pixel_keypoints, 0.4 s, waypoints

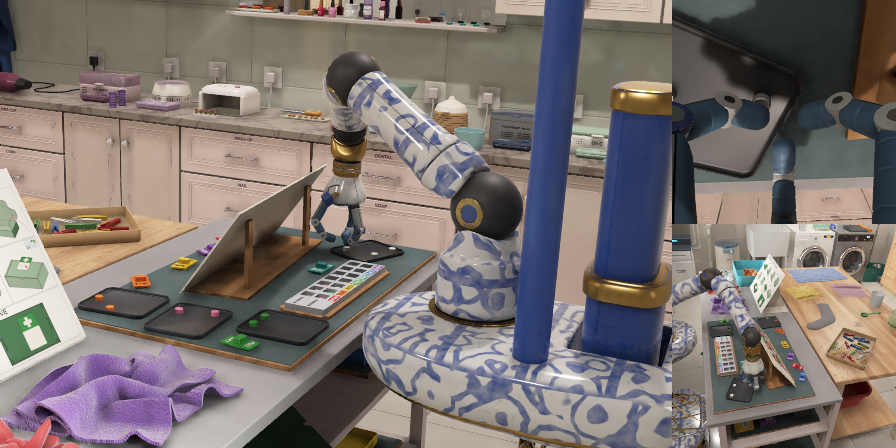R 11 38 2060, -7 95 29, -58 -28 76, 24, tips 0 -20 133, 17 10 133, -17 10 132. Base. Camera 608, 4 -96 -26

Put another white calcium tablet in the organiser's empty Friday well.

R508450501511535500497526502i500500500m500500500
